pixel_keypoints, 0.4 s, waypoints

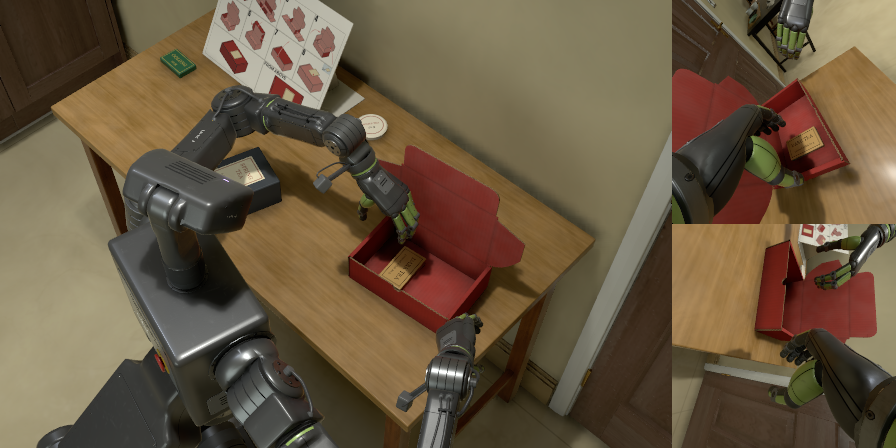R 253 240 1555, 59 32 74, -31 -76 57, 50, tips 15 14 124, 21 79 125, 4 79 125, -12 80 122, -27 82 109. L 95 5 1683, 1 58 81, -83 -45 33, 81, tips 15 1 125, 21 -94 125, 4 -94 125, -13 -95 122, -28 -95 107. Base. Camera 1497, -1 -60 -80

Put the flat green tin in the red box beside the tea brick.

R602670500640712501626668499t500500500i500499500m500499500r500500499l500500500 L490393518466430515514455525t500501500i499499500m500500500r500499500l500500500 B500500500
